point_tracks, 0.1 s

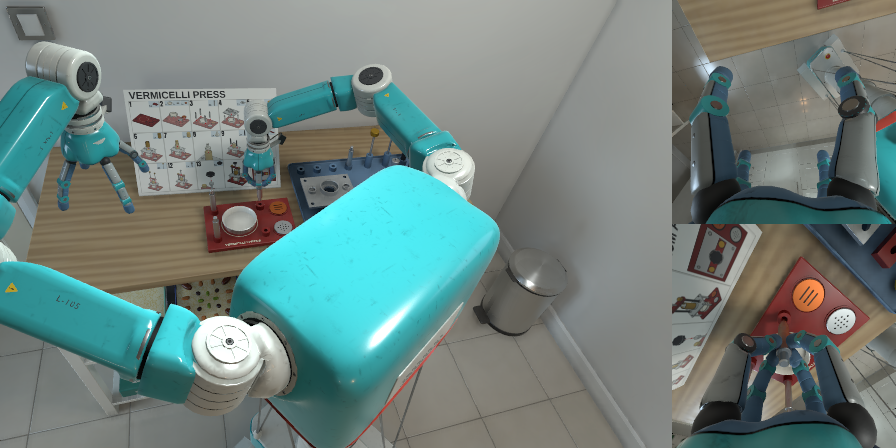R -216 -116 1241, -11 67 73, 9 74 -66, 10, tips 0 -12 122, 12 0 123, 0 11 123, -11 0 123. L -401 -69 770, -11 67 73, 67 -49 56, 126, tips 0 73 123, 73 0 123, 0 -73 123, -73 0 123. Base. Camera 973, 12 -67 -73
0: (257.5, 147.6, 1.153)
1: (258.4, 177.9, 1.251)
2: (258.2, 185.3, 1.231)
3: (0.000, -0.012, 0.122)
4: (0.012, 0.000, 0.123)
5: (0.000, 0.011, 0.123)
6: (-0.011, 0.000, 0.123)
10: (84.1, 126.4, 0.682)
11: (143.0, 166.1, 0.811)
12: (62.3, 203.3, 0.729)
13: (0.000, 0.073, 0.123)
14: (0.073, 0.000, 0.123)
15: (0.000, -0.073, 0.123)
16: (-0.073, 0.000, 0.123)
base: (0.000, 0.000, 0.000)

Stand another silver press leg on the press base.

0: (257.8, 148.4, 1.155)
1: (258.6, 179.8, 1.250)
2: (258.5, 184.7, 1.236)
3: (0.000, -0.003, 0.117)
4: (-0.004, 0.000, 0.113)
5: (0.000, -0.004, 0.113)
6: (0.006, 0.000, 0.113)
10: (84.3, 126.4, 0.682)
11: (143.1, 166.1, 0.811)
12: (62.5, 203.2, 0.729)
